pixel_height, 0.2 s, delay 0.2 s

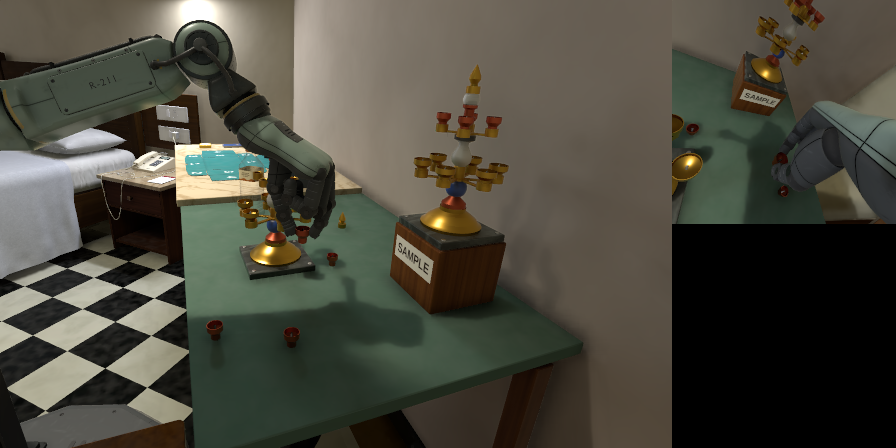R -41 216 531, 1 100 -1, 98 -1 -19, 6, tips 19 40 149, 21 76 150, 8 53 76, -13 50 69. Base. Camera 366, 2 37 93, 100 -5 0

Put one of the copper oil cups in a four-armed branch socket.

R283181197501500501494t501510498i501491497m500500500r500501499 B500500500
